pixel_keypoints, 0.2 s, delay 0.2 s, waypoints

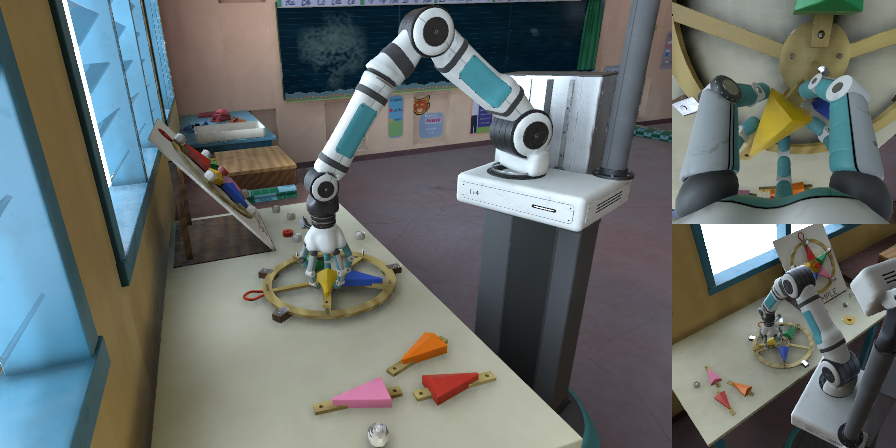R -22 135 1140, 5 91 42, 95 9 -30, 64, tips 0 -39 147, 39 -13 146, 23 32 147, -24 33 147, -38 -13 147. Base. Camera 610, -5 -93 -37

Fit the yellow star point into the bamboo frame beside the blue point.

R489514501477574500505579502t500500500i500500500m500499500r500499500l501500500 B500500500
